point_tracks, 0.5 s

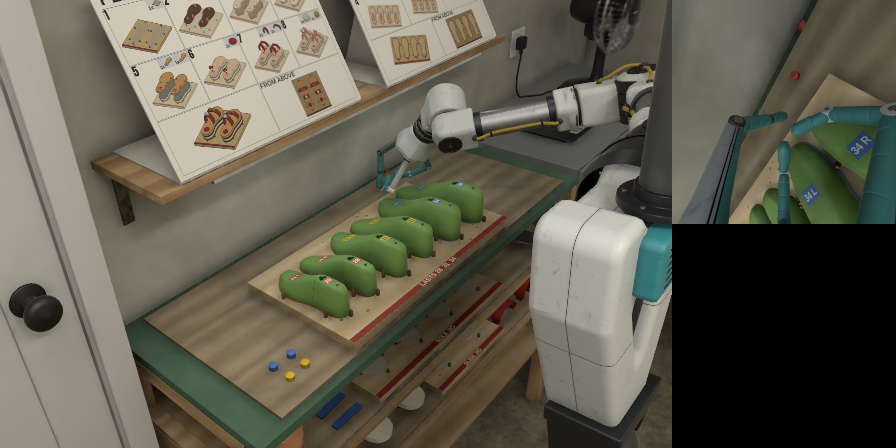R 106 -94 1526, -41 49 77, 63 76 -16, 9, tips 0 0 200, 14 8 146, -14 8 146. Base. Camera 785, -5 -85 -53
0: (404.1, 154.6, 1.434)
1: (375.7, 179.0, 1.528)
2: (383.3, 188.1, 1.524)
3: (0.000, 0.000, 0.200)
4: (0.014, 0.008, 0.146)
5: (-0.014, 0.008, 0.146)
base: (0.000, 0.000, 0.000)

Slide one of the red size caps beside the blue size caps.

0: (410.2, 149.5, 1.484)
1: (382.0, 172.5, 1.579)
2: (389.3, 181.5, 1.575)
